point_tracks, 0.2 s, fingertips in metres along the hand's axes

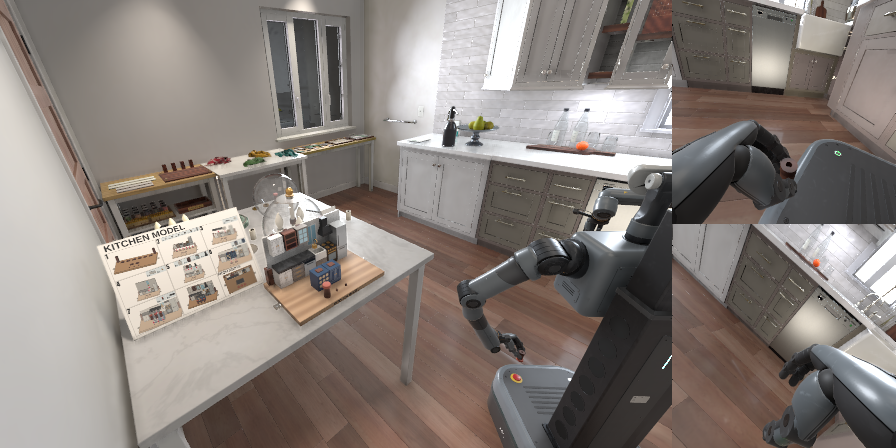R 1209 61 1352, 5 89 46, 68 -37 63, 61, tips 16 8 124, 27 85 125, 6 86 124, -13 40 66. L 874 616 1330, 55 83 -12, -69 37 -62, 15, tips 16 -31 124, 25 -64 125, 6 -61 124, -14 -43 56. Base. Camera 1524, -5 -89 -45
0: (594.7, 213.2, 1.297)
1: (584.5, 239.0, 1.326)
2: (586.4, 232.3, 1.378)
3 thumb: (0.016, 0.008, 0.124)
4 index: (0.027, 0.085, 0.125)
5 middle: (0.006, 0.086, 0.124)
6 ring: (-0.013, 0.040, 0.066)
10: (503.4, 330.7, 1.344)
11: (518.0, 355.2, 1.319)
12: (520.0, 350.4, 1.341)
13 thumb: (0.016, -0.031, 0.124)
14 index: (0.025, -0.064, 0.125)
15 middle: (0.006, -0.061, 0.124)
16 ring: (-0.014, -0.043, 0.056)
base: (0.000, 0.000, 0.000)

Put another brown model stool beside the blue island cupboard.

0: (595.2, 212.0, 1.294)
1: (584.9, 237.9, 1.324)
2: (586.8, 231.3, 1.375)
3 thumb: (0.016, 0.007, 0.124)
5 middle: (0.006, 0.085, 0.125)
10: (503.7, 329.7, 1.341)
11: (518.8, 353.2, 1.321)
12: (520.0, 350.4, 1.333)
13 thumb: (0.019, -0.046, 0.119)
14 index: (0.024, -0.055, 0.123)
15 middle: (0.006, -0.055, 0.122)
16 ring: (-0.013, -0.042, 0.057)
